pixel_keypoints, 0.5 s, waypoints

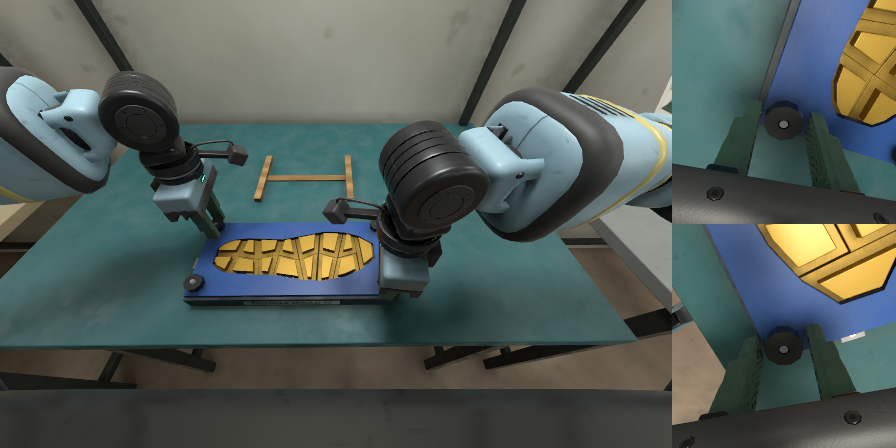R 81 88 357, 1 62 79, 12 -78 61, 36. L -230 -1 427, -1 63 78, 13 77 -63, 36. Base. Head 0 52. Camera 389, 0 -62 -78

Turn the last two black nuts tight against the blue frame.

R566516500566594523534568478 L346422500392503529367493472 B500500500
